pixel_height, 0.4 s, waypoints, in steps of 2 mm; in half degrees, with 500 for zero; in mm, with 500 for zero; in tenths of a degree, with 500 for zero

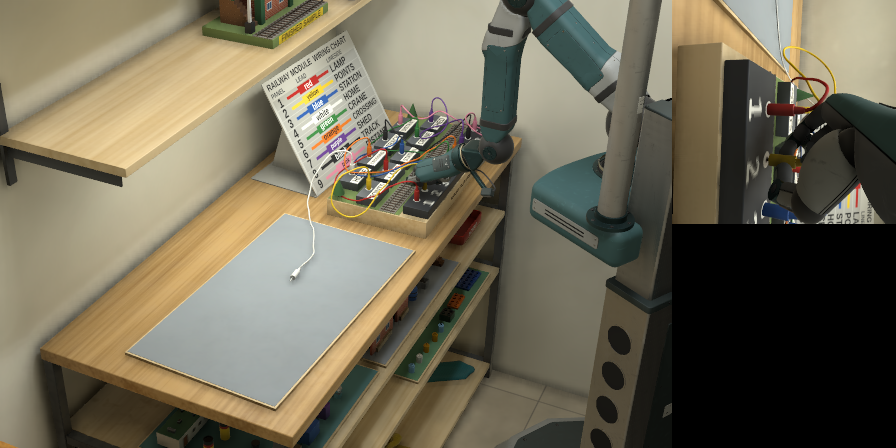R 207 1204 2154, -16 74 66, -99 -8 -15, 0, tips 14 36 106, 19 56 108, 7 45 62. Base. Camera 2102, 0 52 85, 100 0 0

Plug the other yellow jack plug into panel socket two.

R424187444500500499500t506519488i504482487m500500500 B500500500
